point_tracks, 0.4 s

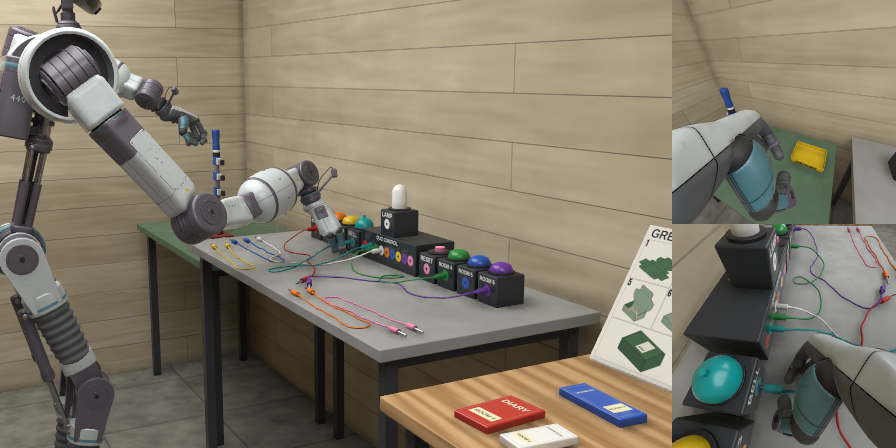R 9 71 2631, 28 71 65, 30 58 -76, 10, tips 24 36 133, 26 79 135, 9 54 92. L -488 -279 3030, 44 90 -2, -39 17 -91, 10, tips 25 -36 133, 26 -80 136, 8 -54 93. Base. Camera 553, -1 -98 -17
0: (327.1, 218.3, 2.553)
1: (336.6, 242.9, 2.642)
2: (339.4, 248.7, 2.620)
3: (0.024, 0.036, 0.133)
4: (0.026, 0.079, 0.135)
5: (0.009, 0.054, 0.092)
10: (183.8, 114.9, 3.032)
11: (196.2, 145.3, 3.016)
12: (200.6, 144.6, 3.044)
13: (0.025, -0.036, 0.133)
14: (0.026, -0.080, 0.136)
15: (0.008, -0.054, 0.093)
base: (0.000, 0.000, 0.000)

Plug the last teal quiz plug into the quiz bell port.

0: (325.6, 219.1, 2.550)
1: (335.1, 243.7, 2.640)
2: (337.9, 249.5, 2.617)
3: (0.025, 0.037, 0.133)
13: (0.024, -0.036, 0.133)
14: (0.025, -0.080, 0.136)
